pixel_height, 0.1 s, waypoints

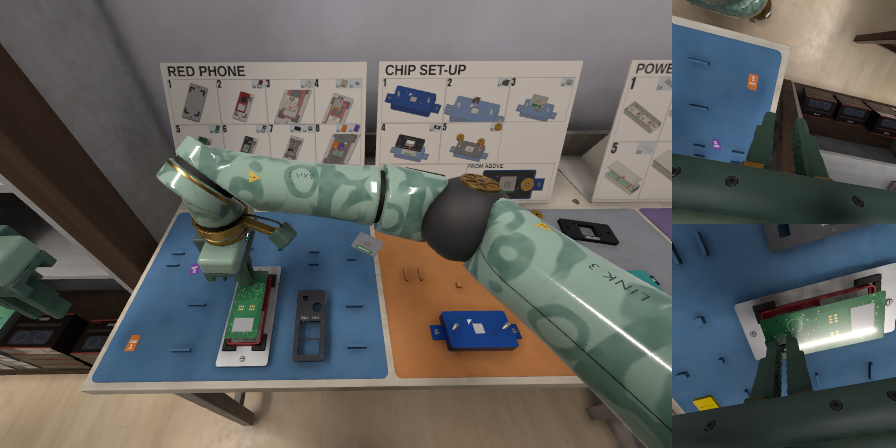R -153 398 244, -3 100 0, -1 0 -100, 7. L -378 334 156, 0 100 0, -100 0 -1, 20. Base. Head 0 48. Camera 448, 0 74 67, 100 0 0

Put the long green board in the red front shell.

R247278037500500500499 L046306114500501500500 B500501500 E505500
